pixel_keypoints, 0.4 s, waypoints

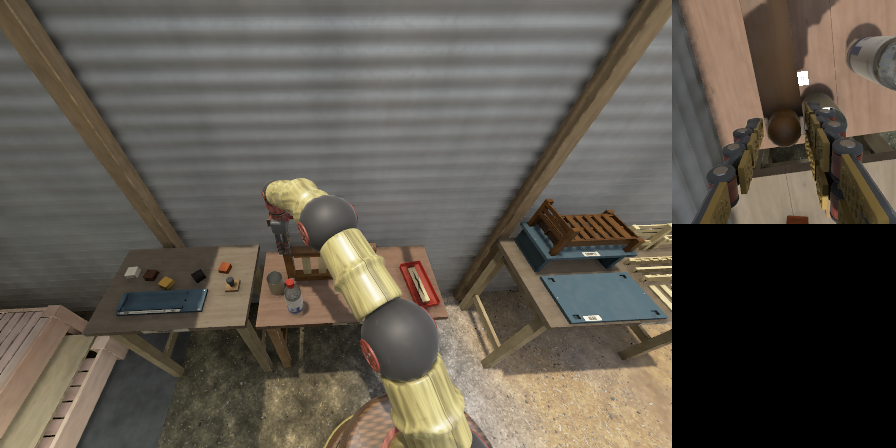R -199 87 1074, -1 68 74, -6 73 -68, 37. Camera 1081, 0 -68 -73

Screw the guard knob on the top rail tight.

R445501500445526494454537507
